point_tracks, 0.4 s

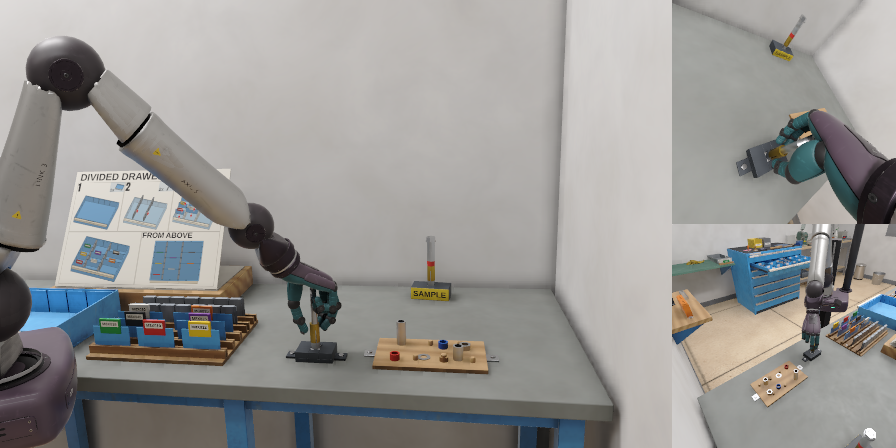R -42 185 1063, 5 98 21, 85 -15 50, 23, tips 15 28 124, 24 65 125, 6 66 125, -10 40 65, -21 39 59. Base. Camera 473, -4 -98 -21
0: (308.6, 260.7, 1.038)
1: (302.1, 325.7, 1.053)
2: (322.1, 320.3, 1.074)
3: (0.015, 0.028, 0.124)
4: (0.024, 0.065, 0.125)
5: (0.006, 0.066, 0.125)
6: (-0.010, 0.040, 0.065)
7: (-0.021, 0.039, 0.059)
base: (0.000, 0.000, 0.000)

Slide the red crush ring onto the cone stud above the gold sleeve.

0: (308.4, 225.1, 1.022)
1: (301.5, 291.8, 1.036)
2: (322.4, 286.4, 1.060)
3: (0.015, 0.027, 0.125)
4: (0.024, 0.066, 0.126)
5: (0.006, 0.067, 0.126)
6: (-0.010, 0.040, 0.066)
7: (-0.021, 0.040, 0.060)
